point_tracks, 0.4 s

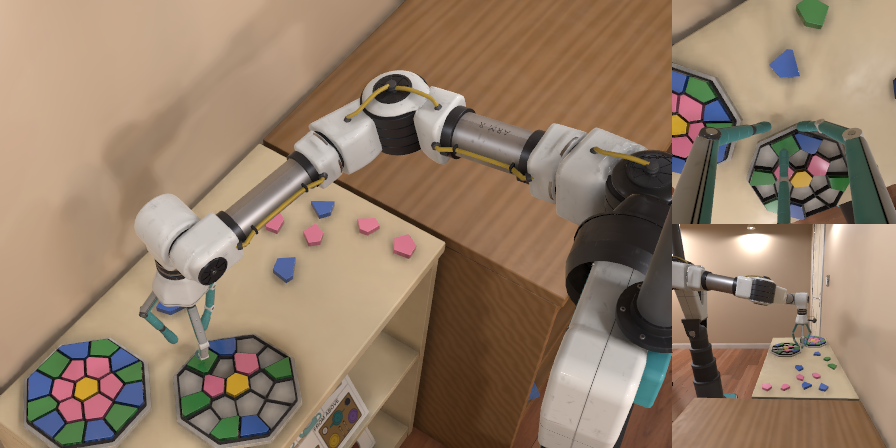R -235 187 1605, -1 62 78, 100 2 -1, 45, tips 0 -29 199, 25 14 200, -25 14 199. Base. Camera 1418, 1 -62 -78
0: (182.5, 296.0, 1.511)
1: (171.1, 337.2, 1.605)
2: (210.7, 338.0, 1.605)
3: (0.000, -0.029, 0.199)
4: (0.025, 0.014, 0.200)
5: (-0.025, 0.014, 0.199)
base: (0.000, 0.000, 0.000)

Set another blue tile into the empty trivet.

0: (161.0, 254.6, 1.574)
1: (150.9, 294.4, 1.670)
2: (188.4, 298.6, 1.666)
3: (0.000, -0.028, 0.200)
